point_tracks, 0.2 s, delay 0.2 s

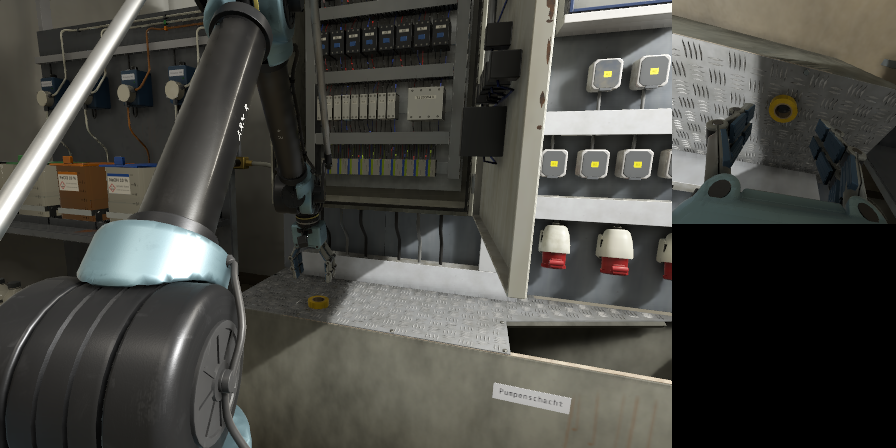R -63 140 1095, 8 91 41, -93 -8 35, 88. Camera 973, 1 -98 -18
0: (308.7, 234.1, 1.046)
1: (330.4, 273.7, 1.076)
2: (296.4, 269.1, 1.114)

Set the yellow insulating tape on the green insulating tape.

0: (310.9, 244.6, 1.064)
1: (332.2, 283.2, 1.093)
2: (298.6, 278.5, 1.131)
